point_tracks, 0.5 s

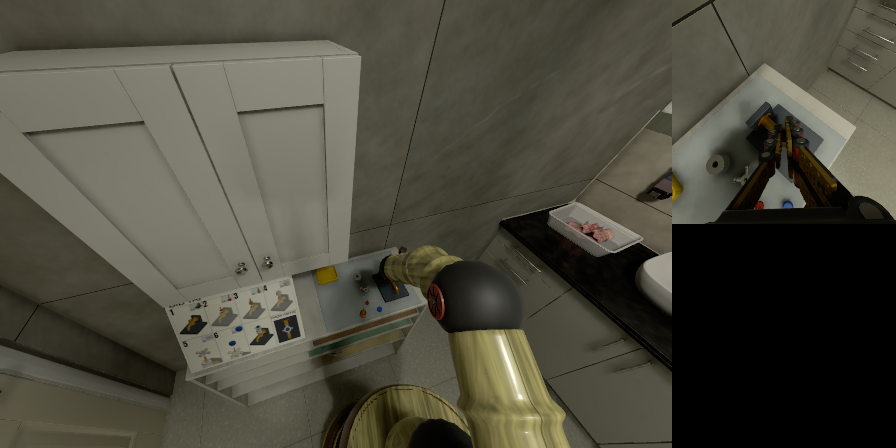R 256 211 976, 27 25 93, 86 36 -35, 4. Camera 964, 0 -71 -70
0: (392.9, 269.8, 0.864)
1: (391.2, 270.2, 0.980)
2: (396.5, 272.6, 0.971)

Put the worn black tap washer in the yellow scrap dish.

0: (381.2, 282.7, 0.824)
1: (379.3, 280.4, 0.941)
2: (384.0, 282.1, 0.936)
